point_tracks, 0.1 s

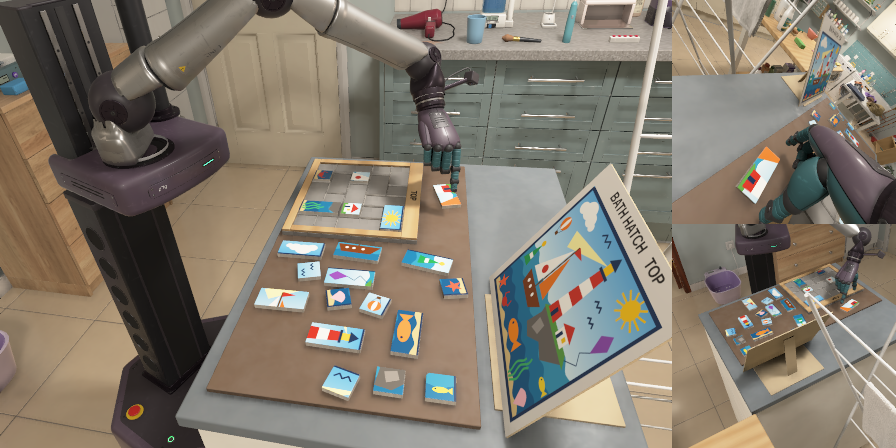R 229 -107 1002, 5 81 58, 22 56 -80, 66, tips 15 -8 124, 15 102 125, 7 44 74, -10 40 66, -21 39 60. Camera 579, -5 -81 -58
0: (447.2, 120.0, 0.932)
1: (434.4, 163.5, 1.036)
2: (450.6, 182.7, 0.967)
3: (0.015, -0.008, 0.124)
4: (0.015, 0.102, 0.125)
5: (0.007, 0.044, 0.074)
6: (-0.010, 0.040, 0.066)
7: (-0.021, 0.039, 0.060)

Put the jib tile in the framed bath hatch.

0: (449.6, 123.3, 0.936)
1: (438.4, 166.2, 1.040)
2: (451.5, 185.8, 0.971)
